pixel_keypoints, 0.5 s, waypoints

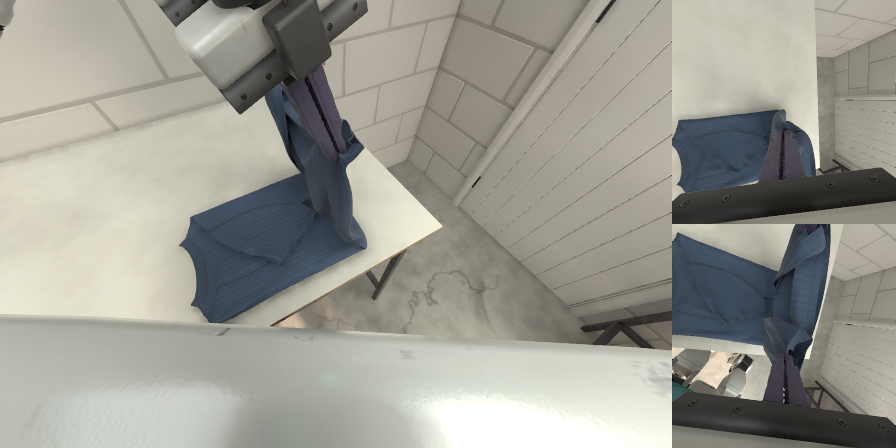R -4 -100 291, 28 35 89, 78 -63 0, 3. L -125 -254 391, 28 35 89, 78 -63 1, 4. Base. Head 3 57. Camera 468, 0 -54 -84

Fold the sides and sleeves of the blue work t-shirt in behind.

R495240504515394498533377495 L416149521462274511454282513 B500500553 E501500
